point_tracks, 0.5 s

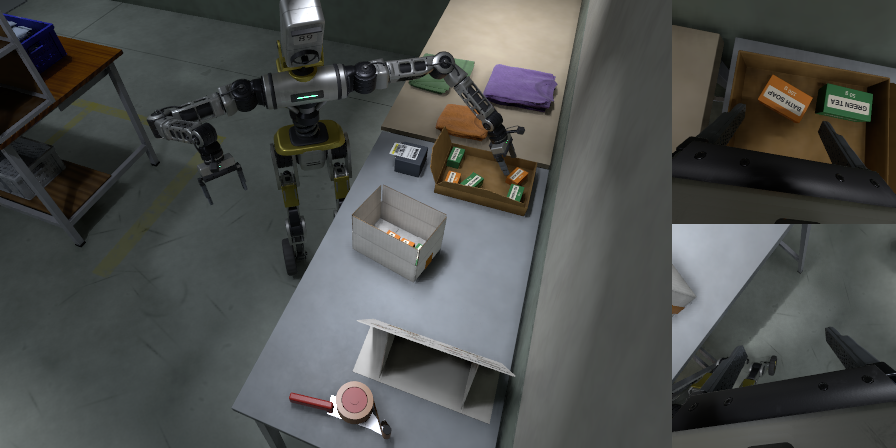R -356 -100 1525, 21 82 54, -86 42 -29, 110. L 703 -245 1879, 50 71 49, -46 70 -55, 102. Base. Camera 1411, -4 -63 -77
0: (213.7, 159.9, 1.460)
1: (244.7, 184.7, 1.544)
2: (207.9, 200.4, 1.506)
10: (498.9, 138.8, 1.820)
11: (504.9, 172.2, 1.846)
12: (512.5, 153.2, 1.913)
base: (0.000, 0.000, 0.000)

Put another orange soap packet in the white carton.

0: (213.9, 160.1, 1.460)
1: (244.9, 184.9, 1.544)
2: (208.1, 200.5, 1.505)
10: (504.1, 150.5, 1.847)
11: (510.3, 182.4, 1.875)
12: (516.9, 164.7, 1.937)
